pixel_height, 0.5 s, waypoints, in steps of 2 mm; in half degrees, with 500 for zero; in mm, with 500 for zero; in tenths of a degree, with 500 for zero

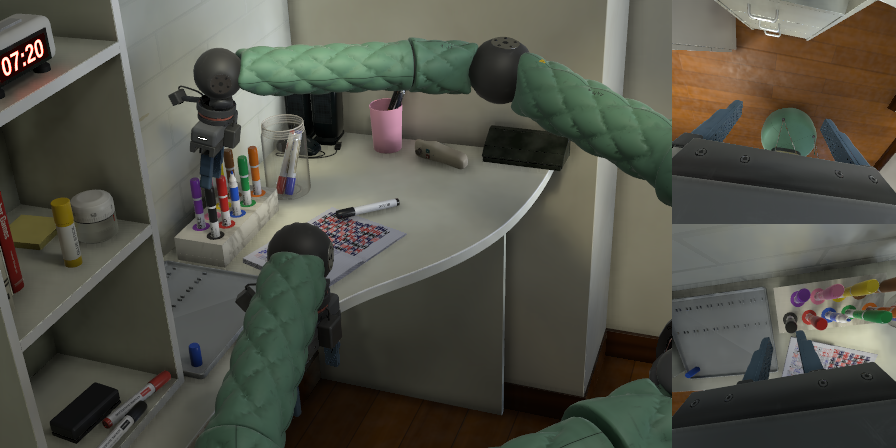R -288 834 1705, -20 98 7, 29 -1 96, 34. L -93 903 1168, 0 100 0, 45 0 90, 110. Base. Camera 1768, -3 49 87, 100 7 0

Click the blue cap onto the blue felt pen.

R204250444499484499500 L312381433500500500500 B500500500
